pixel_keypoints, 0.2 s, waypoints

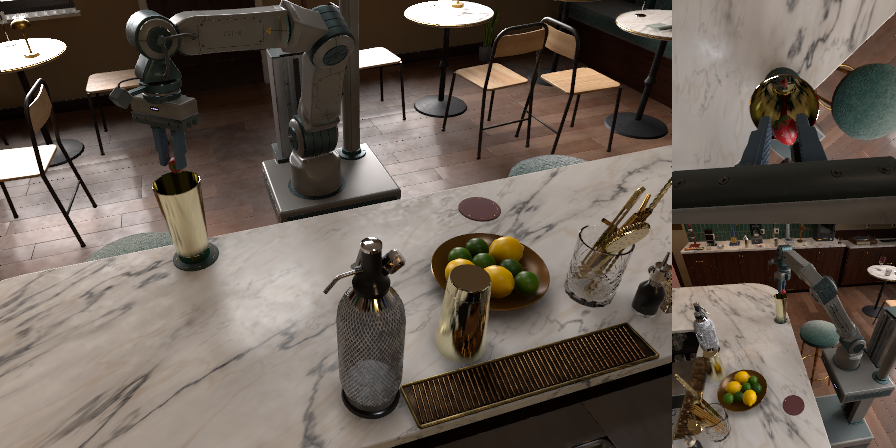R -303 -119 973, -1 85 53, -91 -23 34, 26. Camera 706, -4 -80 -60

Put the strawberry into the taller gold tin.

R329324511347419512330413509
